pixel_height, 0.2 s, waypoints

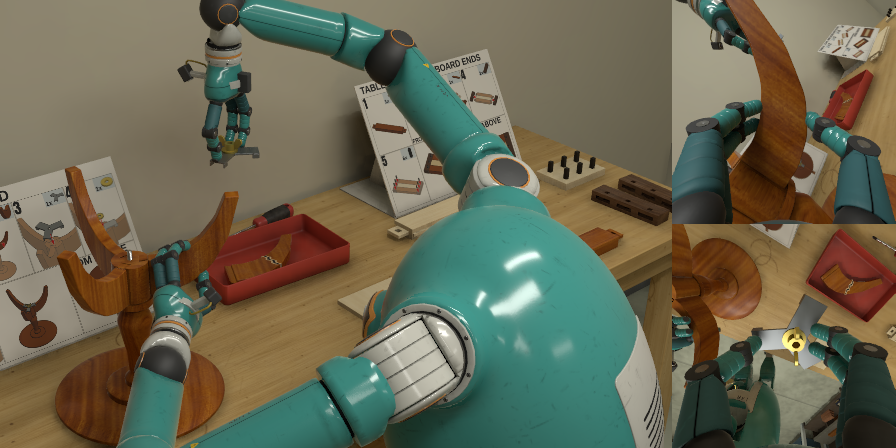R -174 747 1722, -1 100 0, 36 1 93, 53, tips 0 -34 145, 12 37 147, -12 36 147. L -216 874 1539, 8 -19 98, 56 82 12, 46, tips 0 31 145, 12 -31 146, -12 -34 147. Base. Camera 1122, 1 46 89, 100 -1 0

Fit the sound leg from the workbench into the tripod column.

R212160355500499499485t500516496i500485497m500486497 L190267243499500499485t500469488i500526492m500527493 B499500500
